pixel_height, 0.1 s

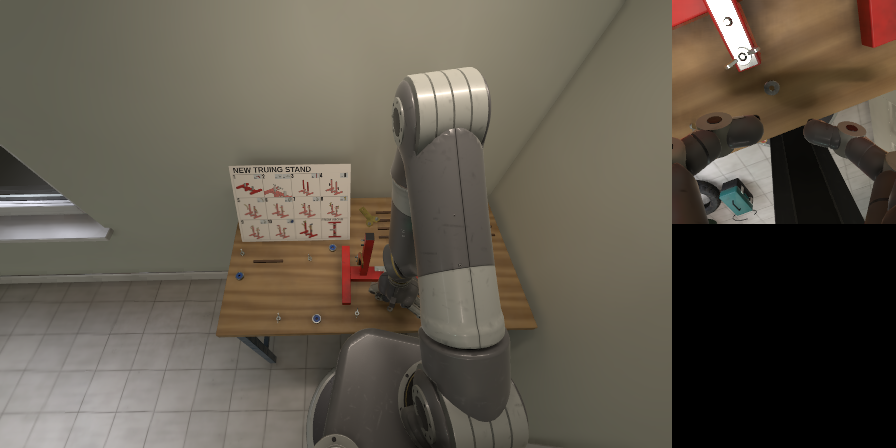R 188 898 296, 10 99 -5, 91 -11 -39, 32, tips 0 -29 158, 30 122 159, 0 27 160, -30 124 157. Base. Camera 981, 0 83 55, 100 0 0

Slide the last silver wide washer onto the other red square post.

R392303057505508509499t500500500i500503497m500500500r500500500 B500500500
